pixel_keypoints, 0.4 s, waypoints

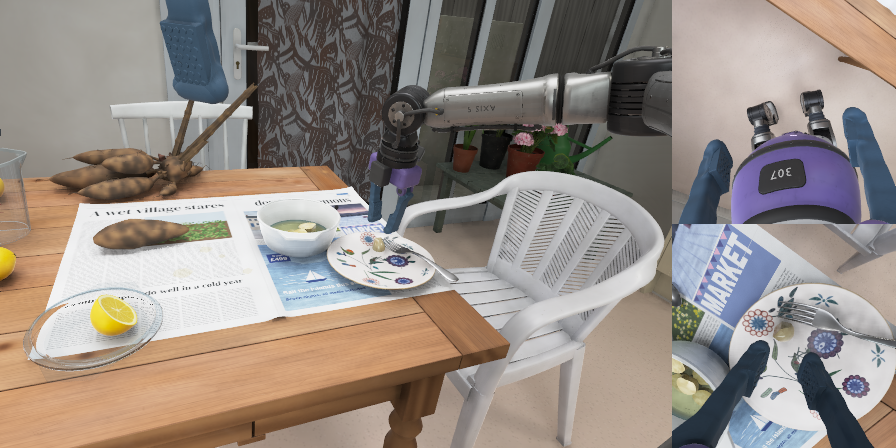R 88 -8 798, -13 83 54, 62 49 -62, 28. L -95 -56 178, -9 89 44, 41 -37 83, 100. Camera 414, 9 -89 -44

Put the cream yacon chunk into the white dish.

R557445541534515539549536537 L212042504367280502122333503
